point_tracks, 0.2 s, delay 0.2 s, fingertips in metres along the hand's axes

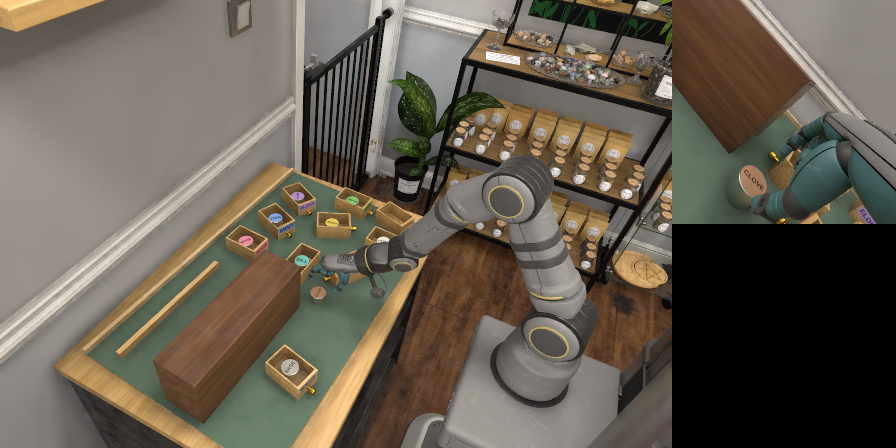R -28 136 1133, -39 63 67, -88 -48 -5, 32, tips 13 8 104, 12 70 106, 5 37 62. Base. Camera 939, 7 -73 -68
0: (343.4, 251.2, 1.053)
1: (332.7, 287.2, 1.135)
2: (313.0, 276.6, 1.132)
3 thumb: (0.013, 0.008, 0.104)
4 index: (0.012, 0.070, 0.106)
5 middle: (0.005, 0.037, 0.062)
base: (0.000, 0.000, 0.000)

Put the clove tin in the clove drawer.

0: (323.5, 244.5, 1.050)
1: (328.6, 284.8, 1.126)
2: (308.4, 275.8, 1.138)
4 index: (0.012, 0.069, 0.106)
